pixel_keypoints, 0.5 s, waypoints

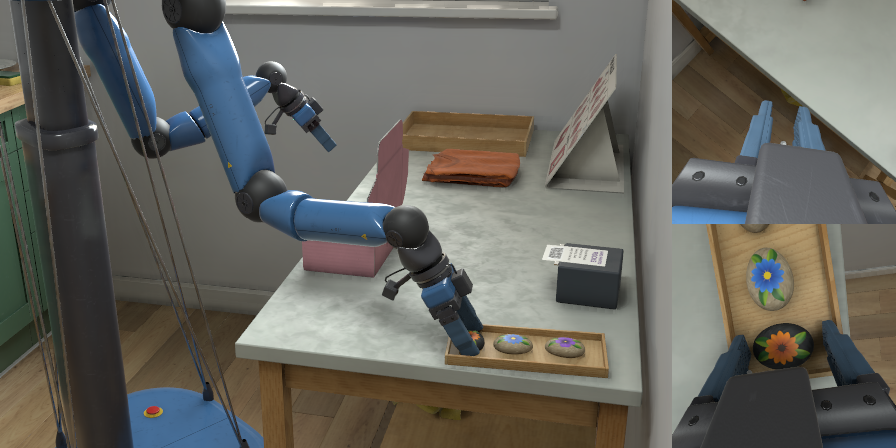R 229 192 1540, 51 83 21, -21 36 -91, 79. L -20 -203 2282, 61 67 42, 24 35 -90, 26. Base. Camera 1530, -3 -93 -37

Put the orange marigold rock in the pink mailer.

R599581500635652493632683508 L461327500493381501489376498 B500500500
